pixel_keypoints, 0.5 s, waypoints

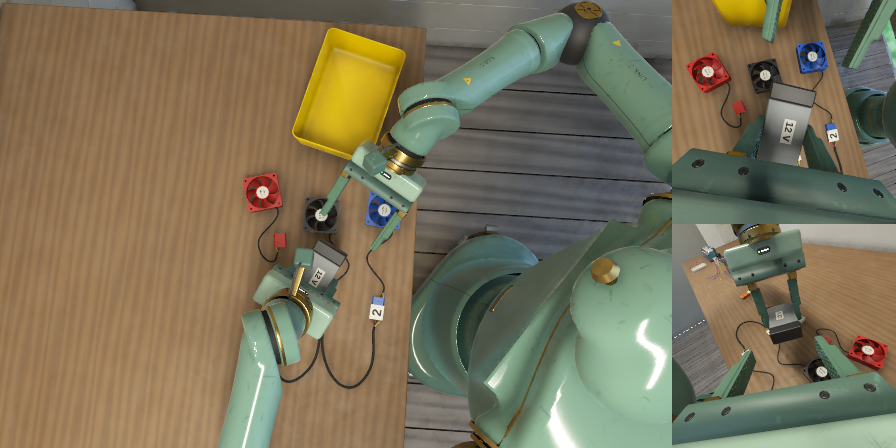R 26 1 912, -49 75 45, -82 -57 6, 83. L -33 83 935, 24 -29 93, 85 52 -5, 51. Camera 1041, -1 -8 -100

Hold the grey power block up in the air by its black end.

R557407500 L456622498496593499464560498
